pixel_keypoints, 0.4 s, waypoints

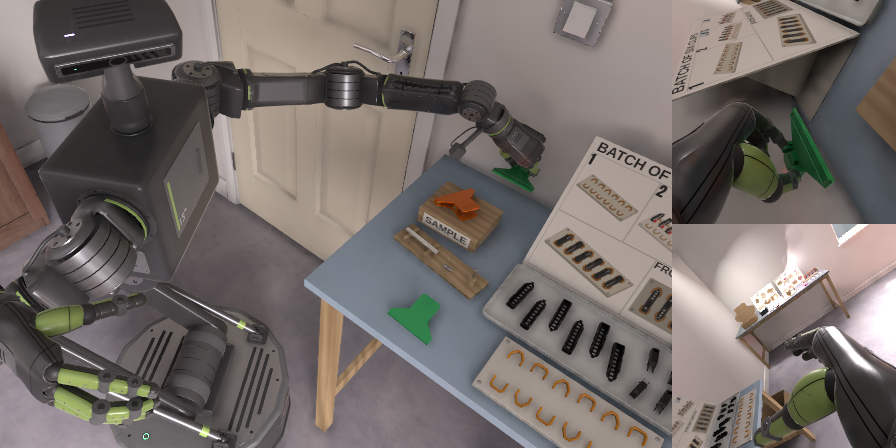R -200 123 544, 90 -1 44, 33 66 -68, 96, tips 15 -12 123, 21 106 124, 4 106 125, -13 107 122, -28 104 102. L 417 -127 1194, 35 26 90, -73 -53 44, 16, tips 15 -26 124, 15 -68 125, 6 -45 63, -10 -43 56, -22 -42 51. Base. Camera 892, 5 -68 -73

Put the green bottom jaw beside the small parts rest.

R194745592 L672419543671443536678449542t501485496i502516496m500500500r500500500l501501500 B500500500
